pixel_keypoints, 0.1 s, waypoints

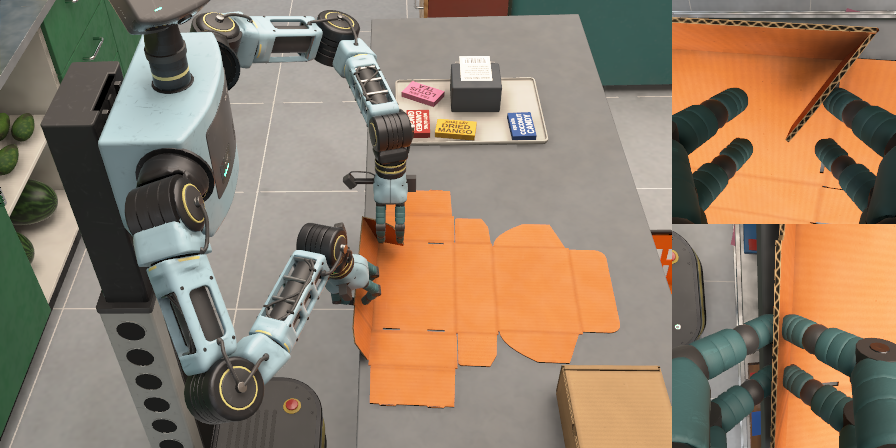R 48 129 1547, 33 43 84, 94 -21 -26, 0, tips 19 -8 128, 19 4 127, -19 5 127, -19 -8 128. L 110 9 1632, 4 81 58, 7 -58 81, 44, tips 19 31 131, 19 -29 131, -19 -29 131, -19 29 131. Base. Camera 2070, -5 -73 -68

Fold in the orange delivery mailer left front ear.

R504564500519601500529598500t500518490i500472480m500471479r500532477 L538455488540517487539544490t500498500i500500500m500499500r500501500 B500500500
